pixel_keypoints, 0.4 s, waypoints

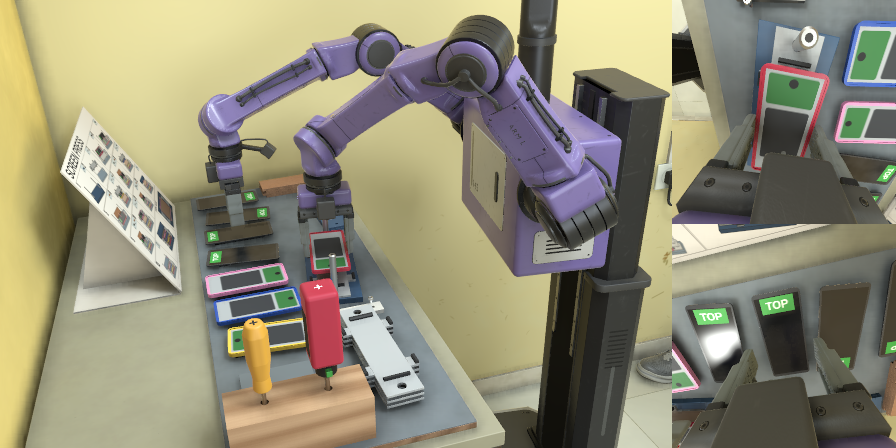R -215 -26 1404, 7 89 45, -23 -42 88, 75. L -15 42 1245, 6 89 45, -99 9 -5, 71. Base. Camera 662, -6 -89 -45

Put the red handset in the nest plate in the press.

R391401500 L488455505470544505514537504 B500500500
